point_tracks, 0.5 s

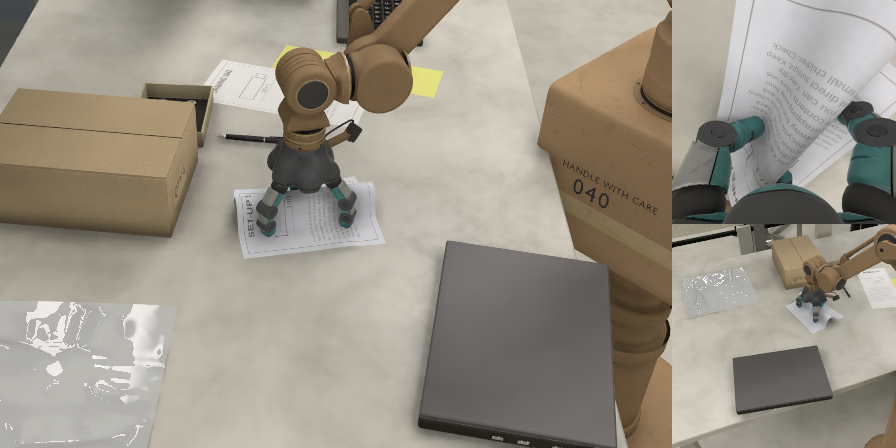R -50 -26 1456, -4 77 63, 23 63 -75, 91, tips 0 -34 120, 58 34 120, -57 33 119. Camera 910, 4 -78 -62
0: (303.2, 139.5, 1.380)
1: (294.3, 183.7, 1.497)
2: (309.2, 228.9, 1.415)
3: (0.000, -0.034, 0.120)
4: (0.058, 0.034, 0.120)
5: (-0.057, 0.033, 0.119)

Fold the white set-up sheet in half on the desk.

0: (302.3, 135.5, 1.380)
1: (294.4, 183.2, 1.491)
2: (307.5, 222.4, 1.418)
3: (0.000, -0.015, 0.119)
4: (0.057, 0.033, 0.119)
